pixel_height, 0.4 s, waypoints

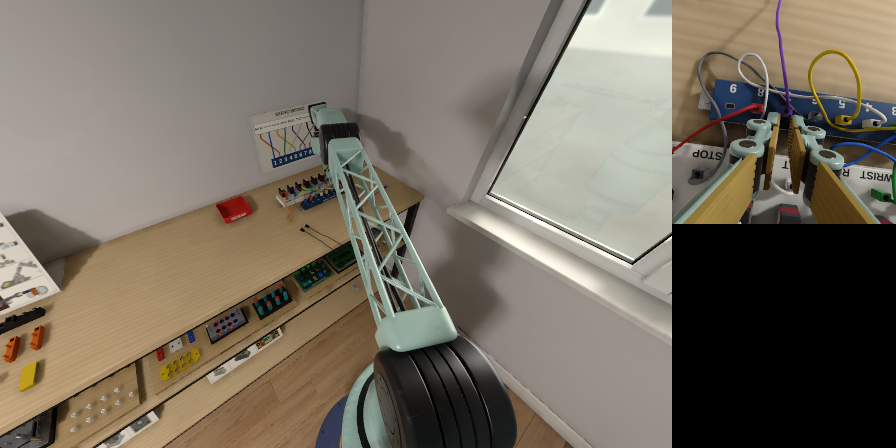R -12 697 1082, 21 94 -28, -80 0 -60, 11. Base. Camera 752, 0 68 73, 100 0 0

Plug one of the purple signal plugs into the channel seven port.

R333182045501500501489 B500500500
